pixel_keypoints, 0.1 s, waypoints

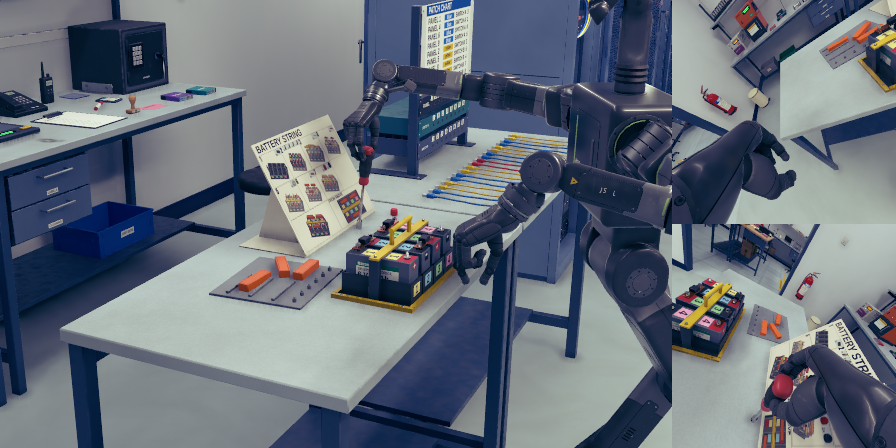R 77 -180 2405, 4 98 18, -67 16 -73, 27, tips 15 25 125, 24 67 126, 6 66 126, -10 42 59, -22 40 54. L 240 92 1610, 0 95 31, 99 4 -11, 6, tips 16 -32 124, 16 -62 126, 6 -43 74, -10 -40 66, -22 -39 59. Base. Camera 792, 0 -95 -31

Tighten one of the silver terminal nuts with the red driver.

R526326501532395499524397503t500508499i499497499m500497499r500500500l500500500 L641479500643578500631577500t500500500i500500500m500500500l500500499 B500500501
